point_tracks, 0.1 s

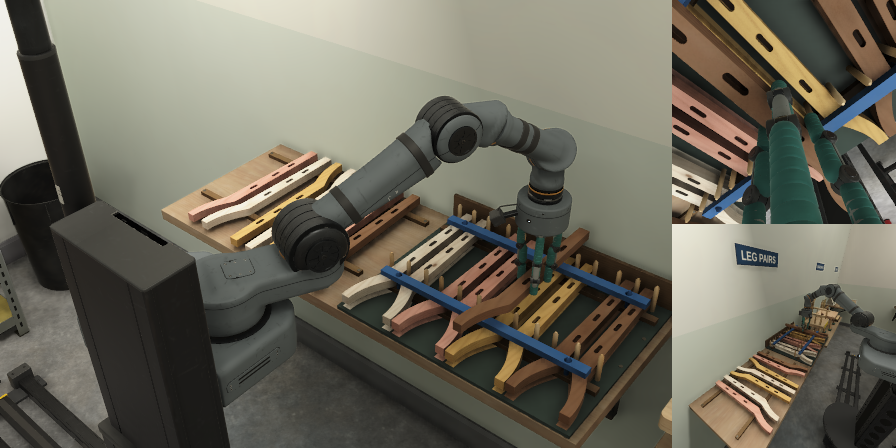R 398 110 1619, 4 82 57, 73 36 -58, 44. Base. Camera 1159, -5 -82 -57
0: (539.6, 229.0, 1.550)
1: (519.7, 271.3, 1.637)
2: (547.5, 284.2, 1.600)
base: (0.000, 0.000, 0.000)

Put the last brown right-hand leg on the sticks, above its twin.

0: (539.0, 228.3, 1.550)
1: (521.7, 271.9, 1.634)
2: (544.4, 282.4, 1.604)
base: (0.001, -0.051, 0.000)
